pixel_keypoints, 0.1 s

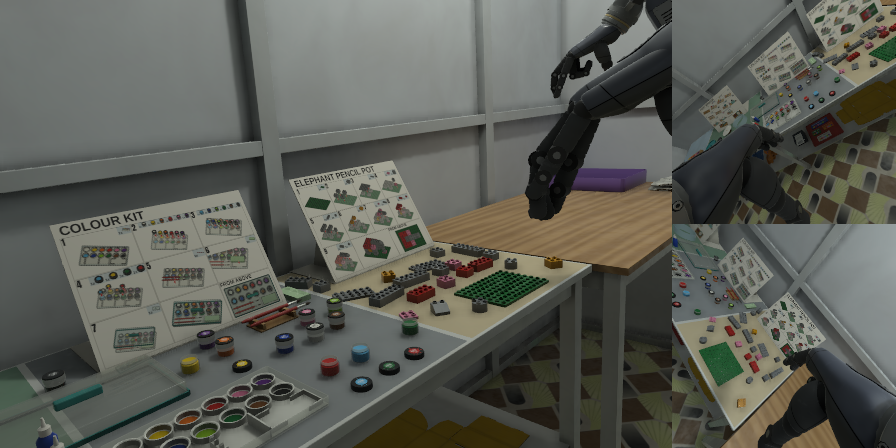R 559 -301 1146, 9 97 21, -92 0 40, 96, tips 15 -12 123, 24 105 124, 6 106 125, -10 40 66, -21 39 60. L 232 -15 408, 9 97 21, 76 7 -64, 96, tips 15 12 123, 21 -106 124, 4 -106 125, -13 -107 122, -28 -104 102. Base. Camera 422, -9 -97 -21

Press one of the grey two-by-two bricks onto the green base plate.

R747215501776294501718302501t500500500i500500500m499500500r500500500l500500500 L791236502867475501712466501t500500500 B517502496
